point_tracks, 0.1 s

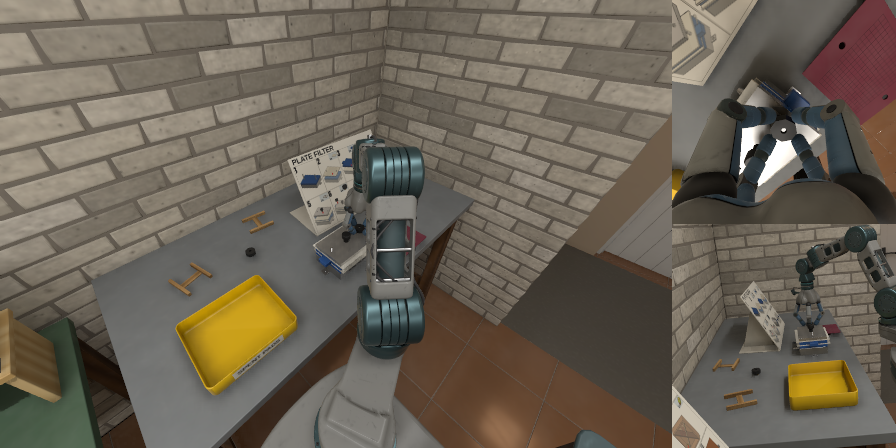R 82 9 900, 0 75 67, 63 52 -58, 37, tips 0 -27 156, 27 0 156, 0 28 157, -29 0 157. Base. Camera 705, 0 -75 -66
0: (361.1, 197.2, 0.821)
1: (353.2, 221.4, 0.917)
2: (364.5, 230.0, 0.884)
3: (0.000, -0.027, 0.156)
4: (0.027, 0.000, 0.156)
5: (0.000, 0.028, 0.157)
6: (-0.029, 0.000, 0.157)
base: (0.000, 0.000, 0.000)

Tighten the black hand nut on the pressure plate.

0: (361.1, 197.3, 0.820)
1: (352.8, 221.1, 0.918)
2: (365.0, 230.4, 0.882)
3: (0.000, -0.030, 0.156)
4: (0.031, 0.000, 0.156)
5: (0.000, 0.031, 0.157)
6: (-0.032, 0.000, 0.157)
